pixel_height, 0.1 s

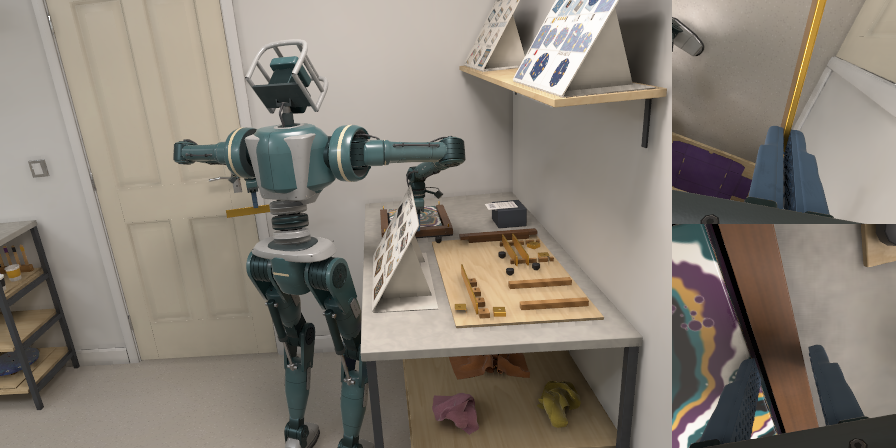R 241 722 1954, -6 100 -1, -6 -1 -100, 38. L -431 657 2256, 0 100 0, -14 0 99, 4. Base. Camera 770, -3 33 94, 99 11 0

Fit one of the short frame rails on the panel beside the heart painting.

R417223058500500500500 L255204113500500500497 B500500500
